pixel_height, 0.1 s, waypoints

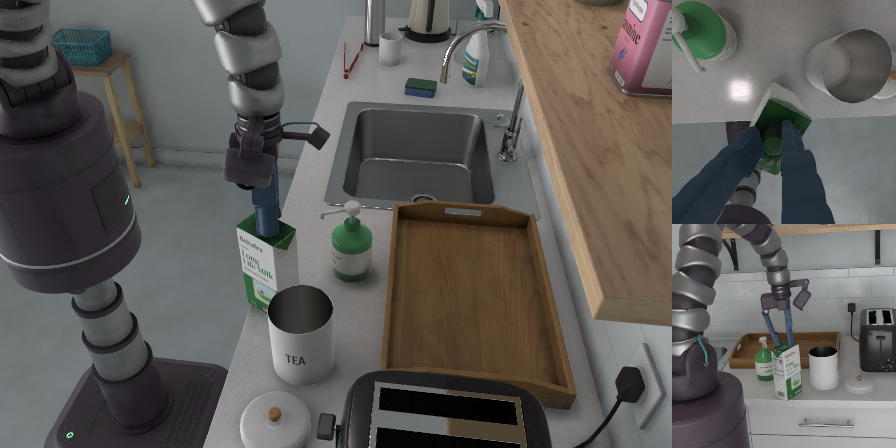R -117 596 720, -1 100 -6, 2 -6 -100, 25. Camera 800, 0 63 77, 100 0 0

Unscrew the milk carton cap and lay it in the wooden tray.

R267227200500500499475
